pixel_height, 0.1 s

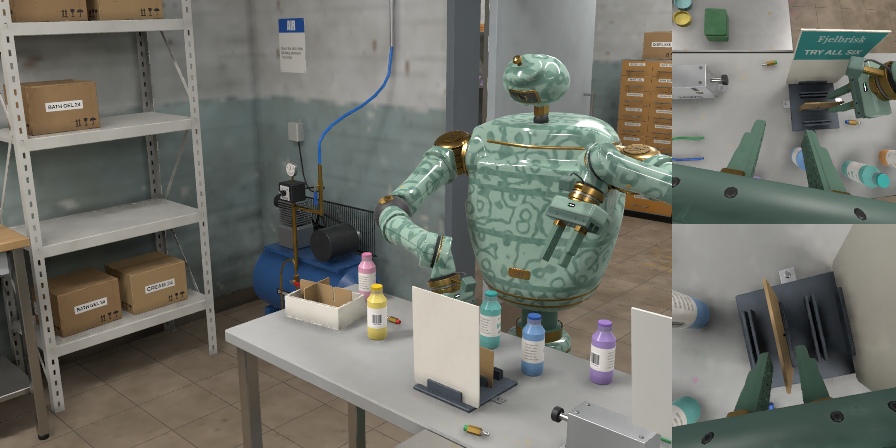R 253 683 1485, 25 94 -24, -73 2 -68, 26. L 425 471 1423, -47 84 -25, -46 1 89, 40. Base. Camera 765, -1 26 96, 100 3 0

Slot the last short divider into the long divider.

R461344082500501501500 L554257295 B500500500
